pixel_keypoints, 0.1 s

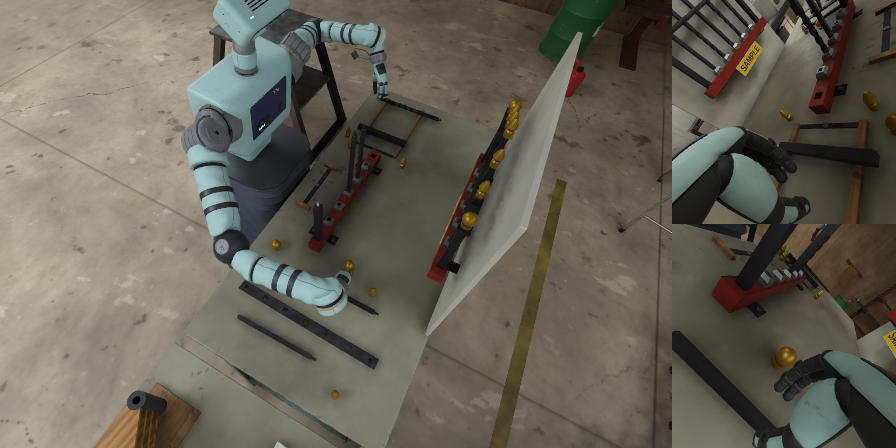R 11 191 1036, -4 54 84, 49 -72 49, 40, tips 13 13 105, 20 65 106, 6 66 105. L 164 -508 1380, -3 54 84, -44 -76 47, 24, tips 13 -21 104, 20 -58 106, 5 -58 105. Base. Camera 1015, 4 -54 -84

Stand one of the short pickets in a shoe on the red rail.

R504568499496609497508580501t500500500 L544263500538302498542309502t500500500i500500500m500500500
